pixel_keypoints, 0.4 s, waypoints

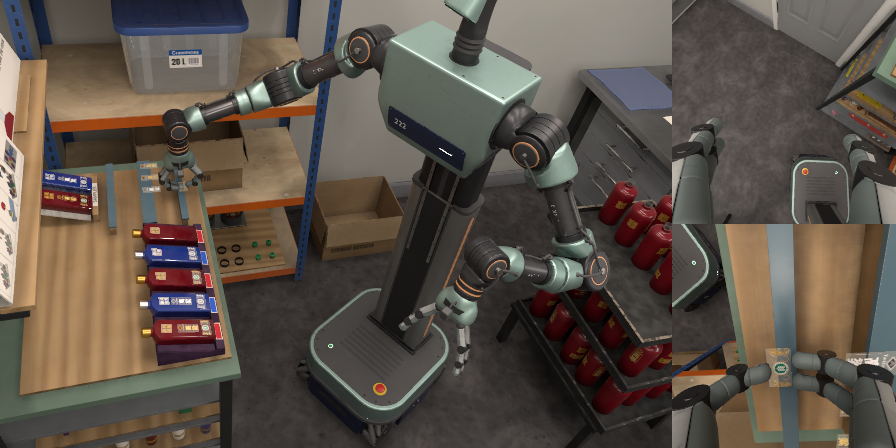R -473 -112 1843, -12 69 71, -95 12 -28, 19, tips 0 -21 129, 12 16 130, -12 16 130. L 207 264 1304, -41 83 39, -73 -55 41, 126, tips 0 75 145, 12 -74 147, -12 -74 147. Base. Camera 1331, 13 -69 -71

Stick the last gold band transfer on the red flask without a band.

R340399499351442499341445502t500504500i500501501m500502501 L621616500 B500500500
